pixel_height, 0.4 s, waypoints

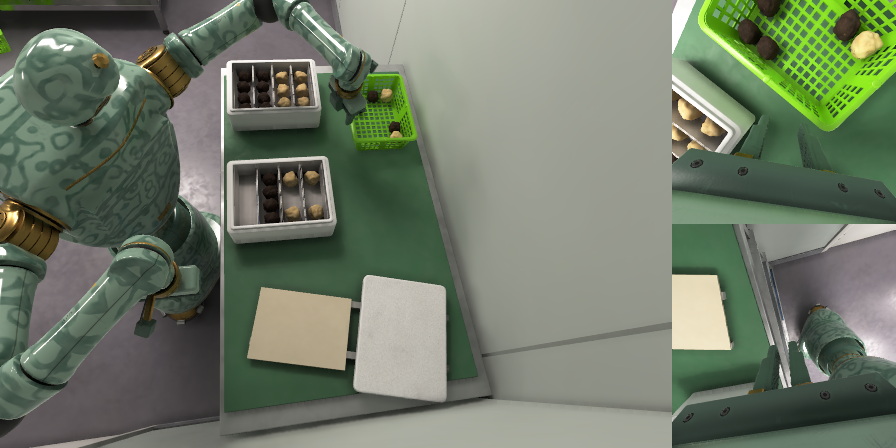R -248 763 169, 1 100 0, -99 1 -13, 14. L 95 797 703, 3 98 19, 54 14 -83, 40. Base. Camera 921, 8 91 41, 100 -9 0

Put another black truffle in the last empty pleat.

R183295159 L375085108514471498500 B500500500
